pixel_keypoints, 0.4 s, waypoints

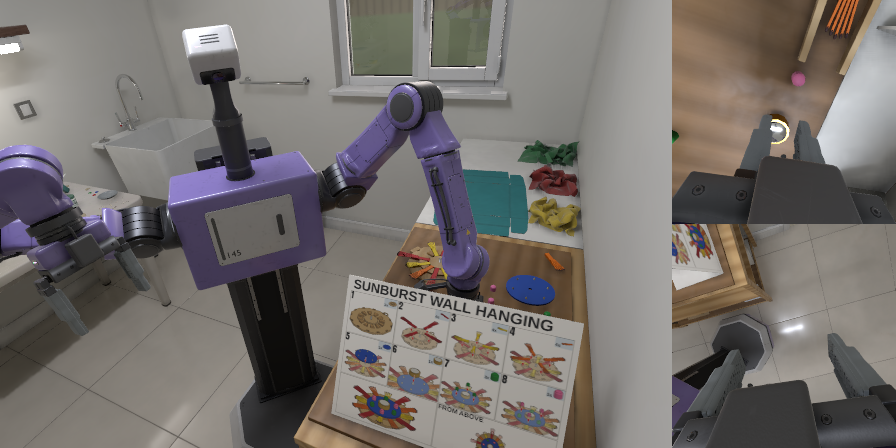R -344 122 601, 35 87 35, -52 49 -70, 94. L 284 258 916, 7 87 48, -34 48 -81, 28. Base. Camera 791, -9 -85 -52

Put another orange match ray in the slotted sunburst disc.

R231517500308585500240655500 L661637445654711445655688447 B500500500
